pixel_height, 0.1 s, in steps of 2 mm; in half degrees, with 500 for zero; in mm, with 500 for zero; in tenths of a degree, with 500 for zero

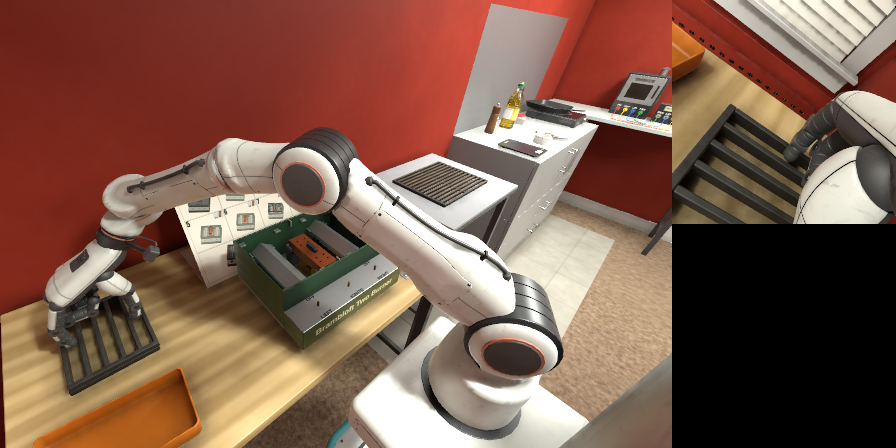R -463 583 413, -1 100 -1, -75 -1 -66, 64, tips 21 8 177, 21 125 178, 9 62 106, -14 57 94, -31 55 85. Base. Camera 1401, 4 57 82, 100 -7 0

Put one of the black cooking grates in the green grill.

R104327404500500500496t500502500i500495500m500499500r500500500l500500499 B500500500
